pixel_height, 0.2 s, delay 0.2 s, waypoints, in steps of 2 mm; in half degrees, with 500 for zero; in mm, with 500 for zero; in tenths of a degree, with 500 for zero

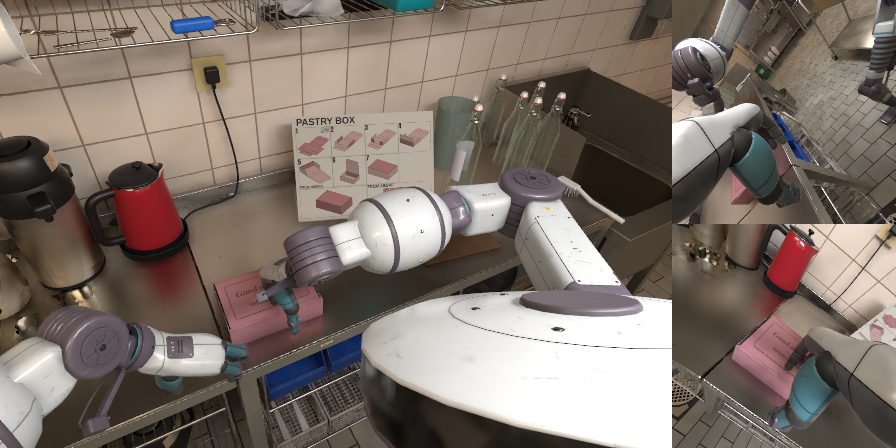R -90 718 560, 6 100 -8, -54 10 83, 49, tips 22 10 153, 21 105 155, 9 54 93. L -210 686 385, -8 96 25, -95 0 -32, 74, tips 21 -10 153, 30 -105 155, 6 -106 154. Base. Camera 1700, 2 64 76, 100 -3 0

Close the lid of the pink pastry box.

R282310492500500499499t500500500i500499500m500500500 L203378506500500500501t500500500i500500500m499500500 B500500499
